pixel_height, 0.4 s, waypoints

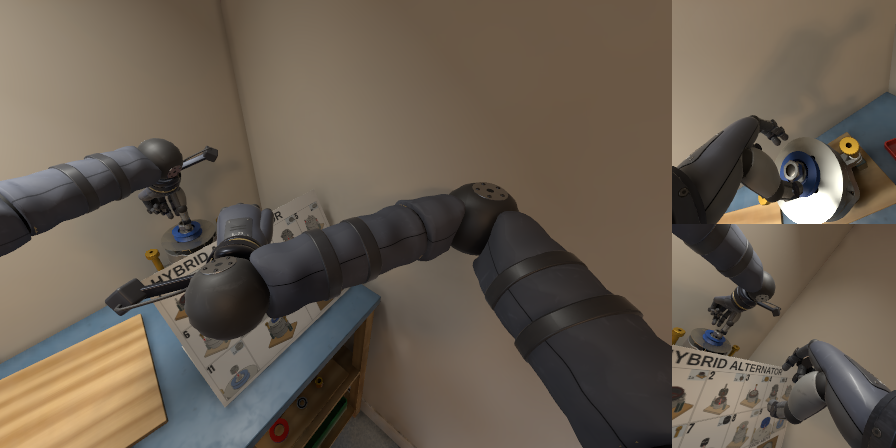R -156 302 345, -12 82 56, -18 -57 80, 32, tips 15 14 124, 15 79 126, 6 44 74, -10 40 66, -21 39 59. L -393 395 544, 0 100 0, 75 0 -66, 66, tips 15 -6 124, 24 -87 126, 6 -87 125, -10 -40 66, -22 -39 59. Base. Camera 617, 0 60 80, 100 0 0

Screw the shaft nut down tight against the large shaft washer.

R244242315500500500499t500500500i500500500m500500500r500500500l500500499 L177218222500500500499t500500500i500500500m500499500r500500499l500500500
